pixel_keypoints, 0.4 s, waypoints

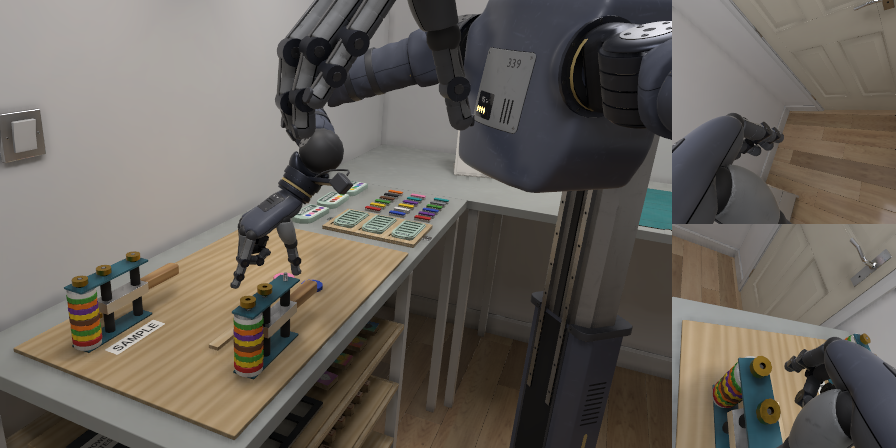R -115 82 937, -4 94 34, -87 14 -48, 65, tips 15 -7 124, 18 101 125, 5 44 84, -10 40 66, -21 39 59. L 30 -73 377, -4 94 35, 96 -7 29, 96, tips 15 12 123, 21 -106 124, 4 -106 125, -13 -107 122, -28 -104 102. Camera 1423, 4 -94 -35

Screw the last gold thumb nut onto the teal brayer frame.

R429469500451565499405579501t500504500i497500499m500500490r500500500l500500499 L558092500
